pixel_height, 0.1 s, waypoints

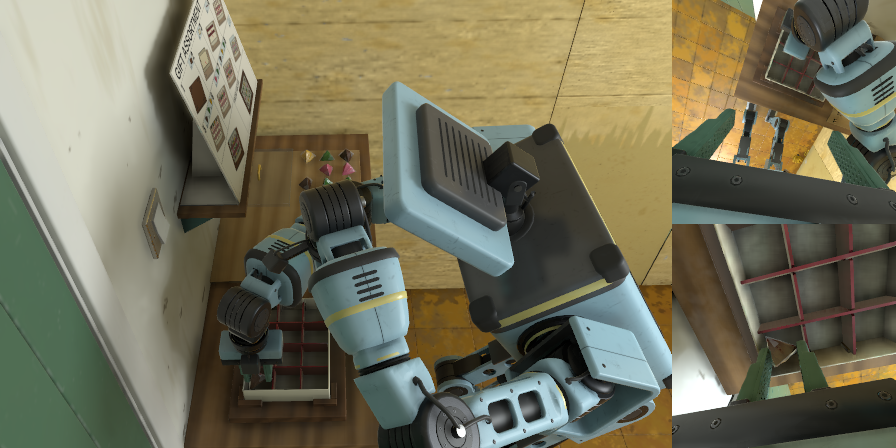R -167 1071 627, 1 100 0, 100 -1 1, 30. L -24 779 610, -5 99 16, -18 -16 97, 110. Camera 1150, -1 72 69, 100 1 0

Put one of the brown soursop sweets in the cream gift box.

R257377069500500500495 L327287371
